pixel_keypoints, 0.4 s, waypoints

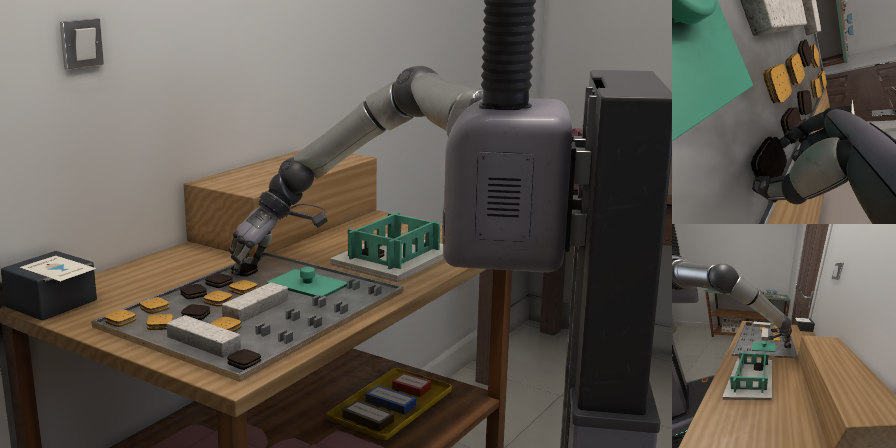R -174 81 1759, -30 82 48, -57 25 -78, 25, tips 13 13 105, 13 64 105, 5 36 62, -8 34 56. Base. Camera 1421, -1 -95 -30

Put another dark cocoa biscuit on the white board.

R457454508445529504436535511t500513498i501488498m500500495r500500496 B500500500
